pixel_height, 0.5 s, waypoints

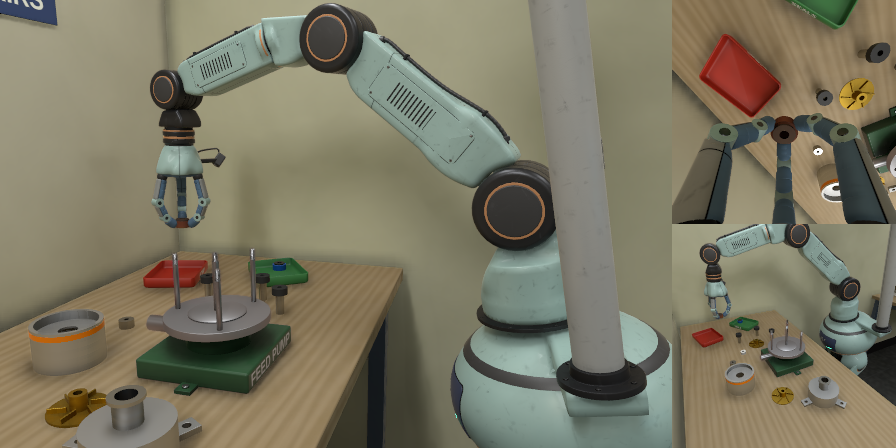R -308 204 1022, -3 100 2, 26 2 -97, 24, tips 0 -20 147, 19 10 146, -17 10 146. Base. Camera 356, 0 20 98, 100 0 0

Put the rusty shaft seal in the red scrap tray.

R177245073501500502485t500517492i480488489m518488489 B500500500
